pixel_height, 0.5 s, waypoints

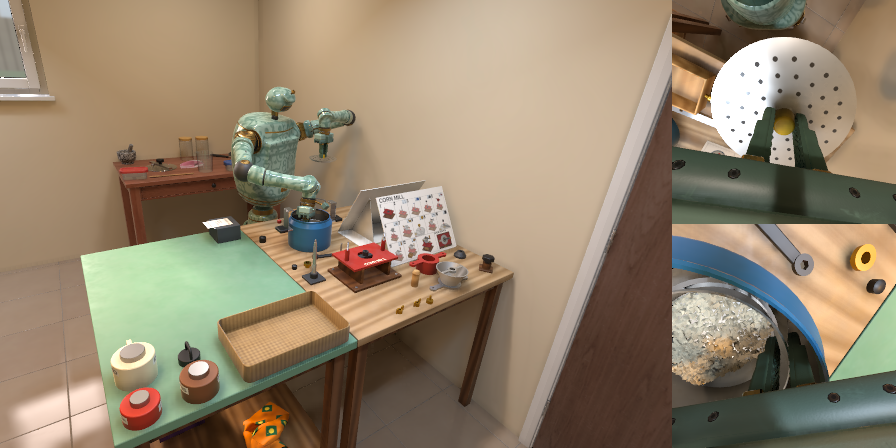R -91 697 1528, -5 97 -23, -20 -24 -95, 11. L -41 479 2103, 0 100 0, 64 0 77, 21. Base. Camera 782, 3 39 92, 100 -6 0

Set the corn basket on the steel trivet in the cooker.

R305229095499500501499 L322154303500500500479
